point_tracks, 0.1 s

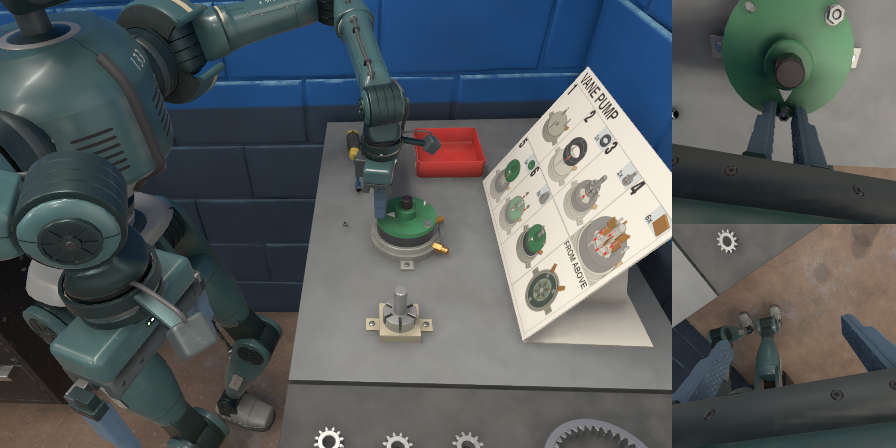R -158 147 440, 6 75 66, -37 63 -69, 110. L 85 -30 875, 6 76 65, -21 65 -73, 17. Base. Camera 636, -6 -75 -66
0: (122.4, 296.7, 0.362)
1: (206.0, 325.5, 0.485)
2: (120.6, 444.9, 0.396)
10: (380.7, 152.0, 0.797)
11: (378.8, 213.1, 0.861)
12: (381.6, 200.8, 0.889)
base: (0.000, 0.000, 0.000)

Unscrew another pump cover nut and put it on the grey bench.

0: (122.4, 296.5, 0.362)
1: (206.0, 325.4, 0.485)
2: (120.6, 444.7, 0.396)
10: (380.7, 152.0, 0.797)
11: (377.5, 209.8, 0.869)
12: (382.9, 203.9, 0.881)
